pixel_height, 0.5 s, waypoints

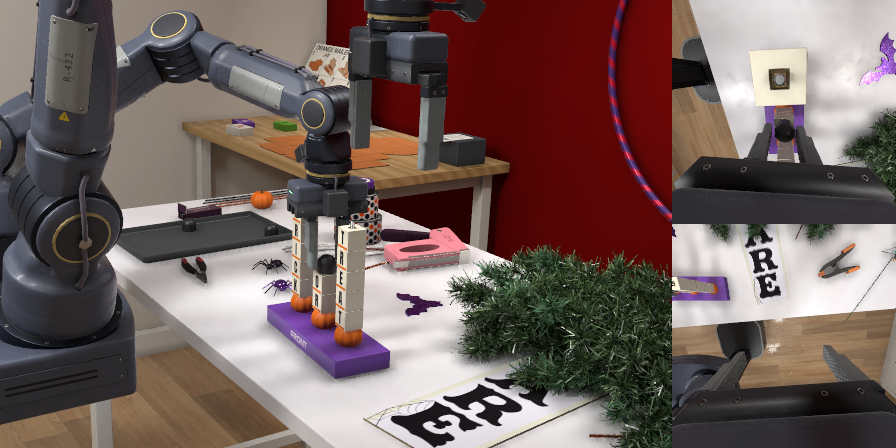R 64 188 957, 0 100 0, 54 0 -84, 110. L -3 432 1322, 0 100 0, 94 0 34, 33. Base. Camera 571, 1 27 96, 100 -3 0

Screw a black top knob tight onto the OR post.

R391146383 L325258139500500500490 B500500500
